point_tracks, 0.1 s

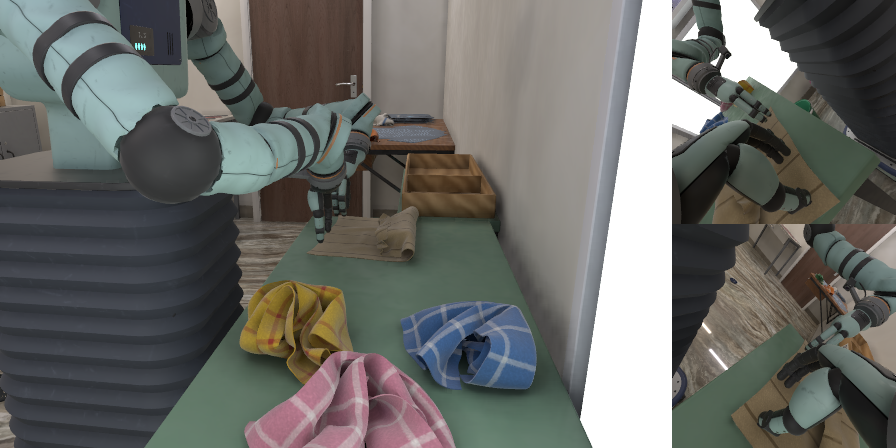R -25 11 875, 1 95 31, 6 -31 95, 41, tips 12 13 105, 18 66 106, 3 66 105. L 14 -35 1026, 1 96 27, 26 -26 93, 43, tips 12 -11 105, 18 -67 106, 3 -67 106. Base. Camera 297, -1 -96 -29
0: (319.1, 160.5, 0.838)
1: (318.9, 235.4, 0.846)
2: (321.9, 224.0, 0.903)
3: (0.012, 0.013, 0.105)
4: (0.018, 0.066, 0.106)
5: (0.003, 0.066, 0.105)
10: (341.5, 146.0, 0.994)
11: (345.5, 202.3, 1.055)
12: (337.8, 209.4, 0.996)
13: (0.012, -0.011, 0.105)
14: (0.018, -0.067, 0.106)
15: (0.003, -0.067, 0.106)
base: (0.000, 0.000, 0.000)

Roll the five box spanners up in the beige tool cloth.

0: (317.4, 163.7, 0.840)
1: (315.9, 238.4, 0.848)
2: (321.7, 226.9, 0.905)
3: (0.013, 0.013, 0.105)
10: (340.5, 148.8, 0.996)
11: (344.0, 204.6, 1.058)
12: (337.4, 212.1, 1.000)
14: (0.018, -0.068, 0.106)
